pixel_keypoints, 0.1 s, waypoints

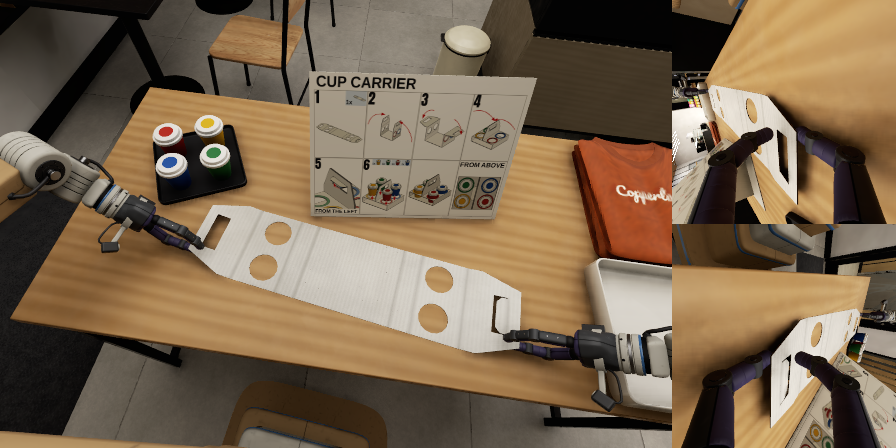R 330 217 636, -75 11 65, -59 -54 -60, 24, tips 0 -21 146, 0 20 147. L -293 44 710, 71 52 47, -64 20 74, 24, tips 0 20 146, 0 -20 147. Base. Camera 678, 3 -49 -87

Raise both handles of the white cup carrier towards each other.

R755686501677680497672668502t500500500i500500501 L302487501355535503363530495t500500500i500500500 B501499500
